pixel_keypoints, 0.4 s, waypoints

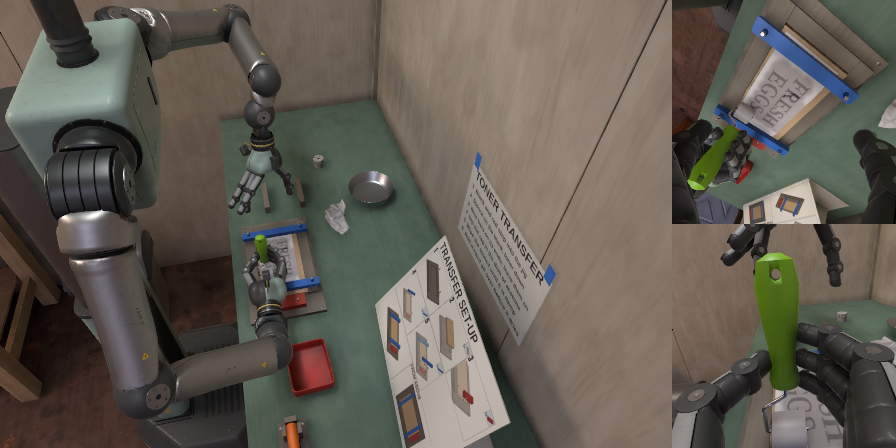R -185 84 1253, -18 -76 63, 98 -14 10, 15, tips 0 -18 144, 23 16 146, 0 15 146, -23 16 146. L -179 -69 1302, 3 85 52, 74 -36 56, 120, tips 0 69 145, 23 -101 131, 0 -68 147, -23 -102 129. Base. Camera 1108, -2 -67 -74

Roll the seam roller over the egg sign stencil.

R432606500424549501431547500t500526487i500484493m500487495r500483493 L417413473449458474395477506t500501500i500498499m500501500r500500500 B500500500
